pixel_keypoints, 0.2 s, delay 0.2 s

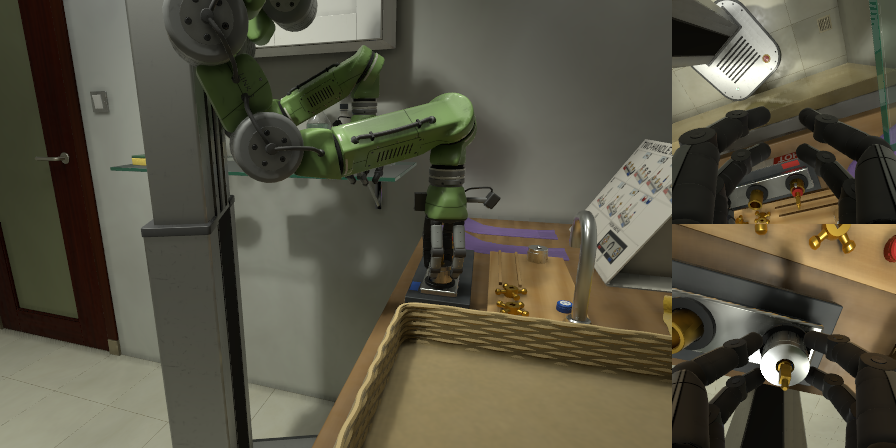R 190 76 754, 1 97 26, -5 26 -96, 35, tips 18 -25 146, 18 25 146, -18 26 147, -18 -25 147. L 68 -111 1011, 1 97 26, 64 -21 74, 24, tips 18 20 147, 18 -20 147, -18 -20 147, -18 20 147. Base. Camera 345, -1 -97 -26

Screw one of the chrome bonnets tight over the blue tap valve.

R607464500601556488605566512t500508500i500492500m500491500r500509500 L527354500533429503521432497t500500501i500500500m500500500r500500500 B500500500
